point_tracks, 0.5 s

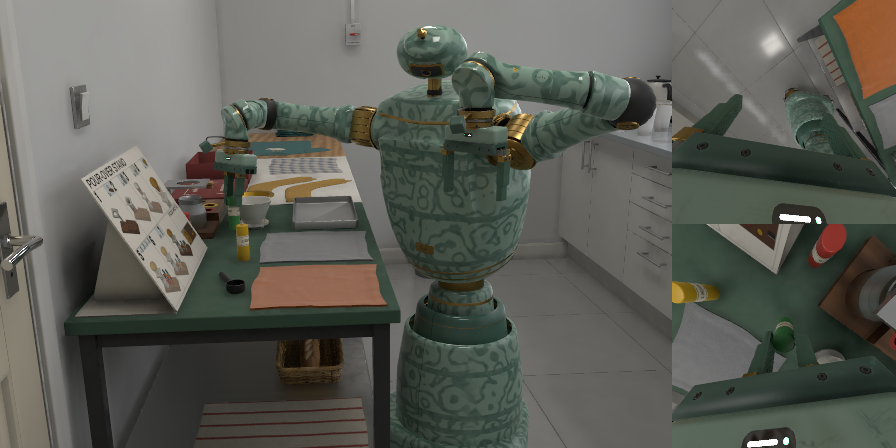R -261 -59 1749, -8 99 14, -75 -16 64, 27. L 263 -65 1313, 2 97 26, -69 -17 71, 110. Base. Camera 492, -2 -97 -25
0: (235.1, 152.4, 1.732)
1: (238.2, 201.1, 1.734)
2: (226.1, 198.6, 1.764)
10: (475.0, 125.3, 1.282)
11: (445.8, 184.2, 1.359)
12: (502.6, 193.5, 1.267)
base: (0.000, 0.000, 0.000)

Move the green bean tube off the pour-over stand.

0: (237.2, 161.0, 1.739)
1: (238.9, 209.2, 1.745)
2: (230.0, 207.3, 1.767)
10: (475.0, 125.4, 1.282)
11: (445.8, 184.3, 1.358)
12: (502.6, 193.6, 1.267)
